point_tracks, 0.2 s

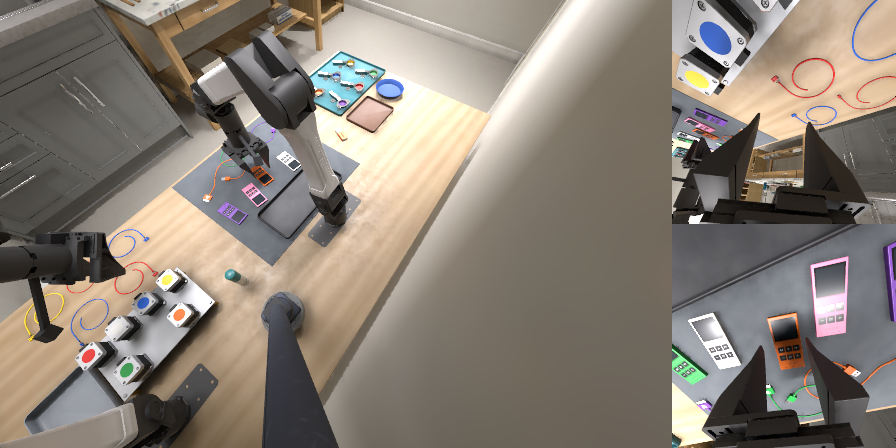R -242 -174 721, 7 46 88, -71 64 -28, 54. L -524 111 513, 2 1 100, -100 -1 2, 60. Camera 1423, 0 -42 -91
0: (244.0, 139.4, 0.615)
1: (269.0, 162.4, 0.732)
2: (250.4, 175.6, 0.711)
10: (34.6, 285.3, 0.393)
11: (89.0, 271.2, 0.514)
12: (123.1, 271.8, 0.512)

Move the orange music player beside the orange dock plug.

0: (244.6, 140.9, 0.620)
1: (269.1, 163.7, 0.736)
2: (250.6, 176.7, 0.715)
